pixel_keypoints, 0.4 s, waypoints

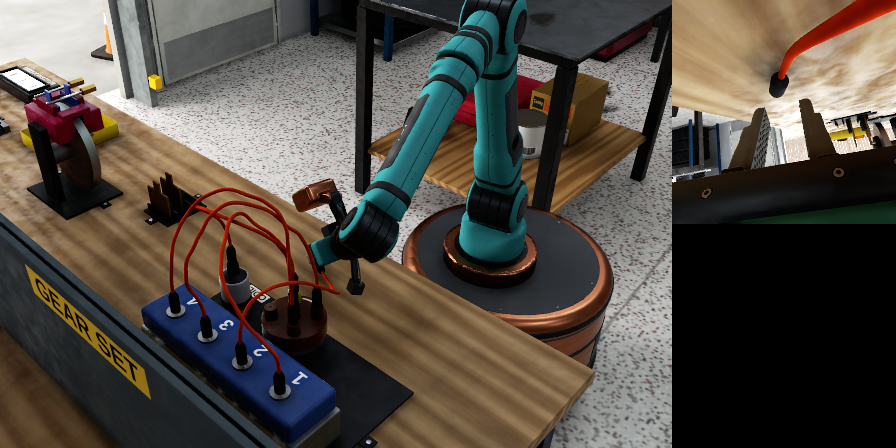R -30 61 1440, -39 21 90, -84 32 -44, 30. Camera 929, -1 -82 -58

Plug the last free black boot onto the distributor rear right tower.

R508547513
